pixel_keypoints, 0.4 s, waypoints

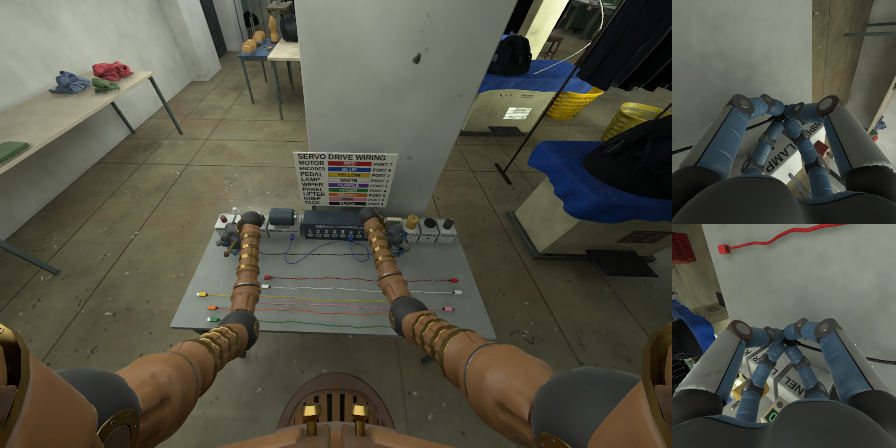R 314 115 1082, 64 51 57, -51 -28 82, 13, tips 0 -14 175, 17 -4 175, -3 19 176, -12 0 173. L -506 95 1091, -62 37 69, -70 14 -70, 12, tips 0 14 174, 18 4 176, -4 -17 176, -12 0 172. Base. Head 0 50. Camera 972, 0 -64 -77

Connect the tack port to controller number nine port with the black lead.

R563521454576533478572532465t500501499i492504496m504492495r502500499 L427518457417525478421525467t500500500i491496495m504509495r501500499 B500500500
